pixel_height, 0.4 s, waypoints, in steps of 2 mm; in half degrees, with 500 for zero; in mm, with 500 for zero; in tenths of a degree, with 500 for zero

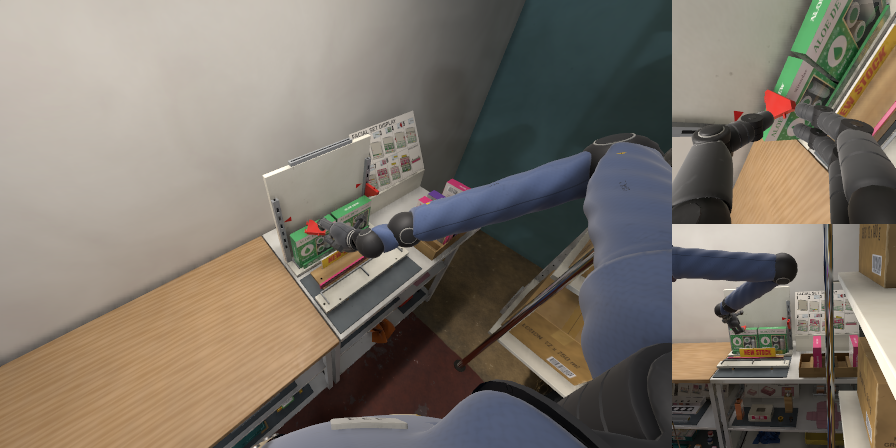R -31 657 590, -45 59 67, 63 74 -22, 27, tips 0 -25 176, 15 24 178, -15 24 178. Base. Camera 1749, 0 72 69, 100 0 0

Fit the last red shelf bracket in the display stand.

R331239535522508551500t500500500i500500500m500500500 B500500500
